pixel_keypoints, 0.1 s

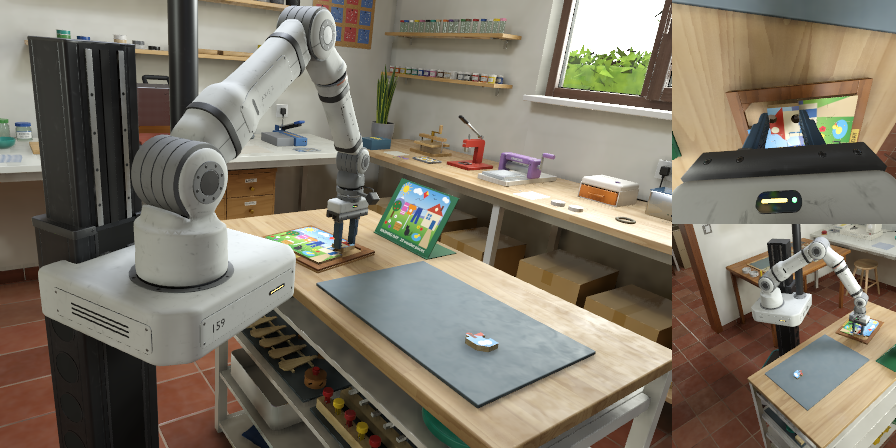R 23 48 1342, -9 95 31, -71 16 -69, 43. Base. Camera 507, 8 -95 -31

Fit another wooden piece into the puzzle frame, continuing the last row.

R512463500515524497500530502 B500500500
